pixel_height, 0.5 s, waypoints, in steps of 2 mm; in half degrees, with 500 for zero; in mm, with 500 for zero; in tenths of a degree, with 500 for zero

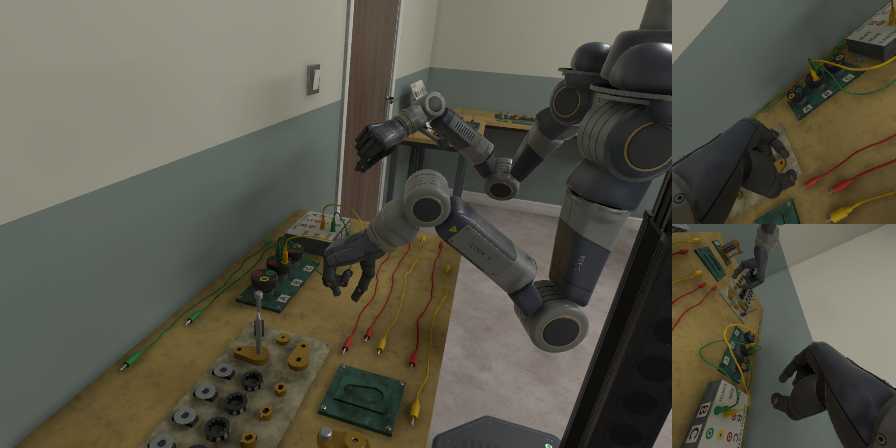R 83 305 1049, -60 80 1, -45 -32 -84, 8, tips 15 30 125, 15 63 126, 6 44 74, -10 41 66, -21 39 59. L 43 423 665, -1 100 2, 94 2 -35, 9, tips 15 -29 124, 15 -64 125, 7 -44 75, -10 -40 66, -22 -39 60. Base. Camera 1333, 2 40 91, 100 -6 0

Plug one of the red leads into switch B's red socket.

R364165517500500500499t500500500i500500500m500500500r500500499l500500499 L346324430499495500501t500500500i500500500m500500500r500500500l500500500 B500500500
